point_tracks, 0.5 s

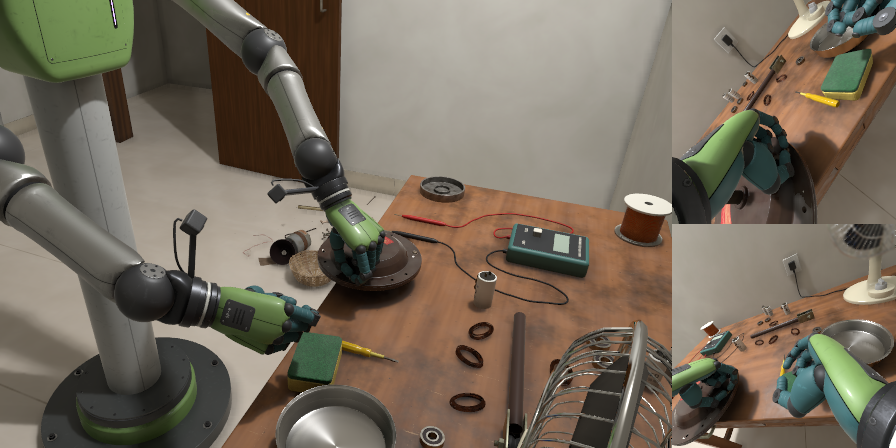R -49 122 784, 52 11 84, 80 29 -53, 5, tips 18 33 107, 18 61 108, 6 44 74, -10 40 66, -22 39 59. L 33 99 940, 5 89 45, -67 -30 68, 0, tips 18 -35 106, 22 -54 109, 6 -44 66, -10 -41 59, -22 -41 53. Camera 1318, 1 -87 -50
0: (246.7, 309.2, 0.682)
1: (294.9, 303.7, 0.790)
2: (307.8, 309.9, 0.777)
3: (0.018, 0.033, 0.107)
4: (0.018, 0.061, 0.108)
5: (0.006, 0.044, 0.074)
6: (-0.010, 0.040, 0.066)
7: (-0.022, 0.039, 0.059)
10: (351.4, 217.8, 0.887)
11: (349.9, 277.3, 0.947)
12: (357.8, 281.6, 0.933)
13: (0.018, -0.035, 0.106)
14: (0.022, -0.054, 0.109)
15: (0.006, -0.044, 0.066)
16: (-0.010, -0.041, 0.059)
17: (-0.022, -0.041, 0.053)

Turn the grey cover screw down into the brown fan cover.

0: (246.6, 309.2, 0.682)
1: (294.8, 303.6, 0.790)
2: (307.8, 309.8, 0.777)
3: (0.018, 0.032, 0.107)
10: (349.4, 218.7, 0.886)
11: (347.1, 278.0, 0.947)
12: (359.0, 281.3, 0.935)
13: (0.018, -0.031, 0.106)
14: (0.018, -0.058, 0.109)
15: (0.006, -0.043, 0.067)
16: (-0.010, -0.041, 0.060)
17: (-0.022, -0.040, 0.054)
